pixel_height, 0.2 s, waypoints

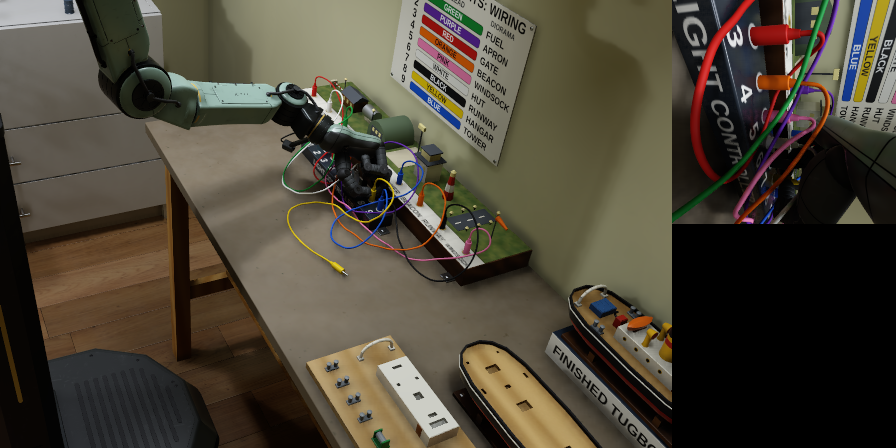R 171 873 1253, 40 60 -69, 89 -6 46, 0, tips 19 44 128, 24 67 132, 8 55 76, -13 52 67. Base. Camera 916, 6 60 79, 99 -10 0

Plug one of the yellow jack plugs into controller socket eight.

R373197041499500501500t506518490i504482488m500499501r500499500 B500500500
